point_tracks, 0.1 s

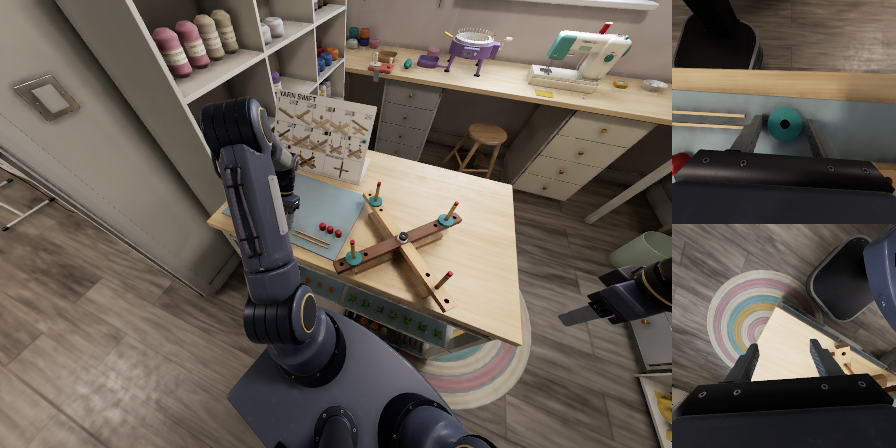R 471 170 422, 0 59 81, -98 18 -13, 70. L -198 -2 803, -18 83 52, -89 -36 26, 60. Base. Head 37 54. Camera 673, 0 -59 -81
0: (659.5, 290.9, 0.325)
1: (604.9, 307.7, 0.427)
2: (565.3, 318.7, 0.416)
10: (281.7, 192.1, 0.741)
11: (270.6, 218.3, 0.814)
12: (289.0, 226.4, 0.793)
base: (0.000, 0.000, 0.000)
head: (0.651, 0.936)

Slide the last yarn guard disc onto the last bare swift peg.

0: (659.6, 291.0, 0.325)
1: (604.9, 307.8, 0.427)
2: (565.3, 318.8, 0.416)
10: (281.9, 192.5, 0.743)
11: (275.3, 220.7, 0.811)
12: (284.5, 224.7, 0.800)
